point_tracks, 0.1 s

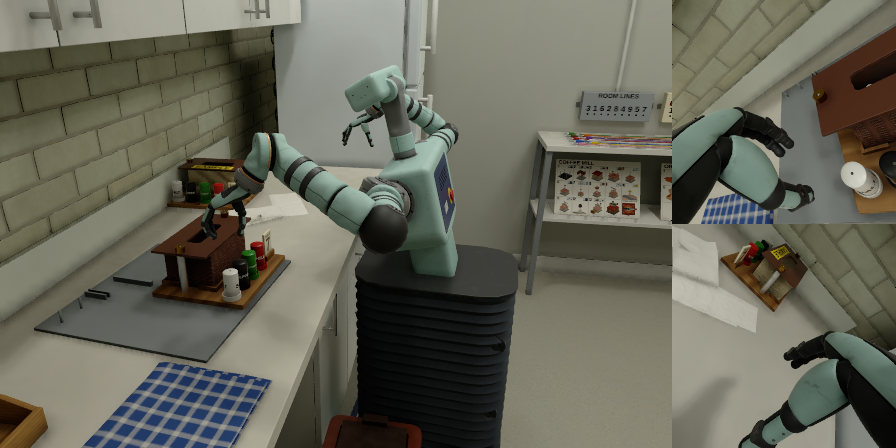R 79 -288 1876, 1 93 38, -95 -10 28, 81, tips 13 -10 103, 18 89 104, 3 90 105. L -234 18 1125, -1 92 40, 98 -7 18, 42, tips 12 -12 105, 20 -66 106, 6 -67 106. Base. Camera 640, -1 -93 -38
0: (357.3, 108.9, 1.831)
1: (370.8, 143.5, 1.862)
2: (343.7, 141.8, 1.890)
3: (0.013, -0.010, 0.103)
4: (0.018, 0.089, 0.104)
5: (0.003, 0.090, 0.105)
10: (221.6, 178.1, 1.077)
11: (240.5, 230.2, 1.130)
12: (211.2, 232.2, 1.119)
13: (0.012, -0.012, 0.105)
14: (0.020, -0.066, 0.106)
15: (0.006, -0.067, 0.106)
base: (0.000, 0.000, 0.000)

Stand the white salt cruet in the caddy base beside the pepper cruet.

0: (357.2, 108.8, 1.831)
1: (370.7, 143.4, 1.863)
2: (343.6, 141.8, 1.891)
10: (220.2, 165.7, 1.040)
11: (240.1, 221.1, 1.089)
12: (210.1, 221.5, 1.086)
15: (0.006, -0.066, 0.106)
